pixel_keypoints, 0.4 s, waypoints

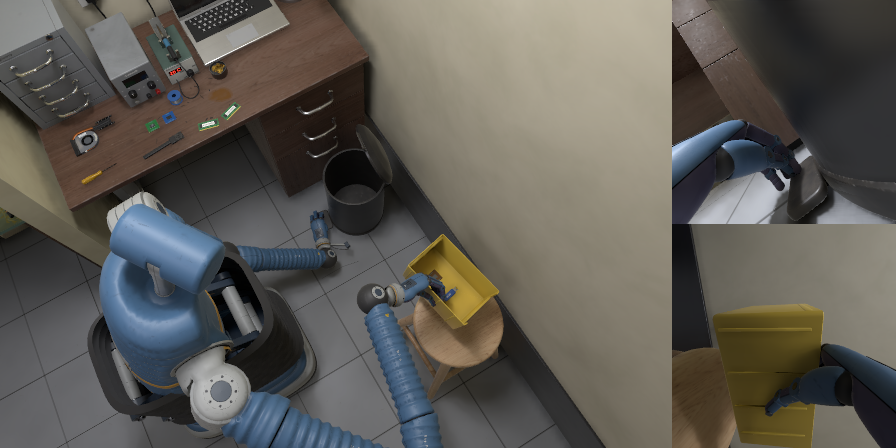R 292 225 1534, 66 49 57, 60 -80 -1, 0, tips 13 31 145, 16 45 142, 6 47 141, -11 49 138. L -65 -22 2305, -2 -36 93, 37 87 34, 0, tips 15 -51 141, 24 -47 142, 5 -52 143, -11 -42 137. Camera 2155, -6 -36 -93

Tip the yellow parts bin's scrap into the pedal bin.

R562549484580571498583562499t501530495i503483491m500493497r501494497 L485506502486494502484488502t501502501i499504498m500506498r500500500
